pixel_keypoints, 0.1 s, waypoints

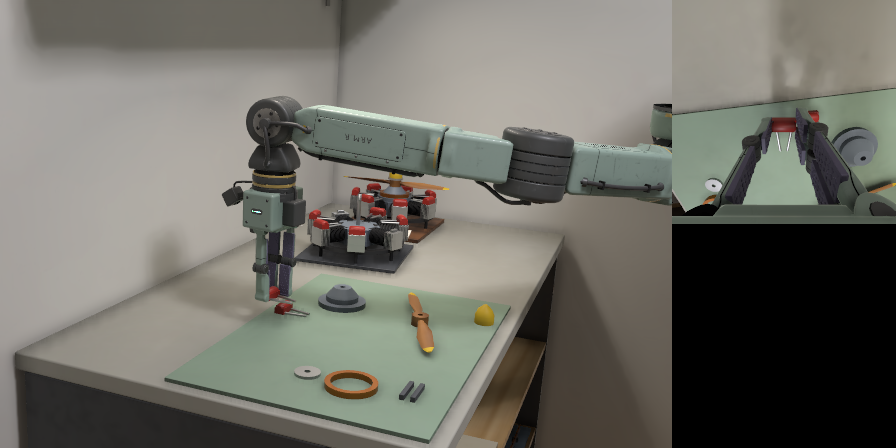R -98 92 1218, -5 97 24, 49 -18 85, 29. Base. Camera 442, 5 -97 -24

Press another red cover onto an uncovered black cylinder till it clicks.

R445441527436559531449551522 B500500500
